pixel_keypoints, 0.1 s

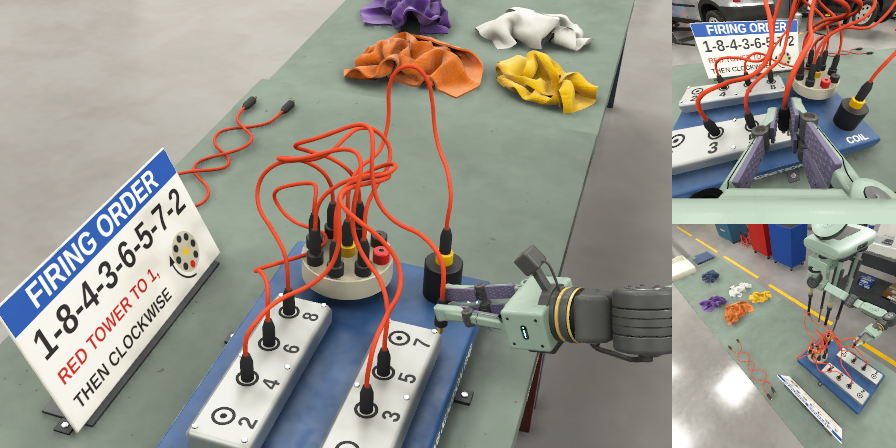R 147 104 1165, -76 0 65, 57 -47 67, 14. Base. Camera 911, 0 -82 -57

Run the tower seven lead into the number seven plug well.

R677639522590632525598620516 B500500500
